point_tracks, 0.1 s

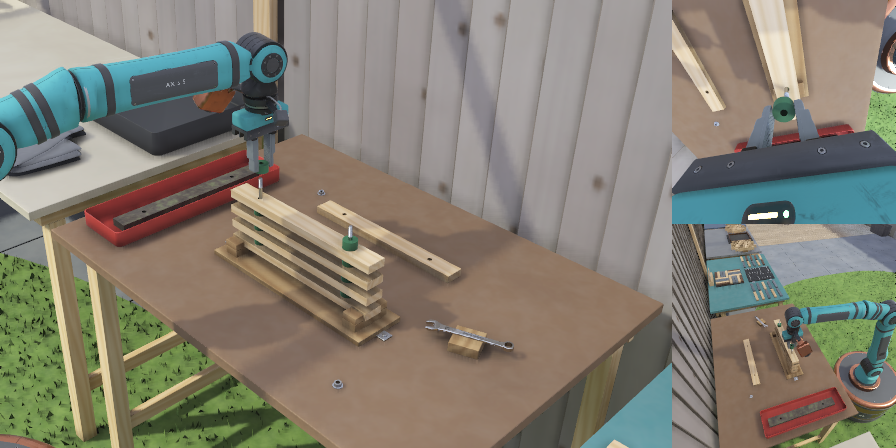R -153 -125 1796, -3 86 51, -71 34 -62, 29. Camera 1052, 3 -86 -51
0: (259.6, 107.3, 1.734)
1: (269.3, 158.2, 1.811)
2: (251.1, 165.3, 1.781)

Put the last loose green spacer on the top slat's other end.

0: (258.8, 110.6, 1.734)
1: (267.0, 162.1, 1.807)
2: (252.1, 168.0, 1.783)
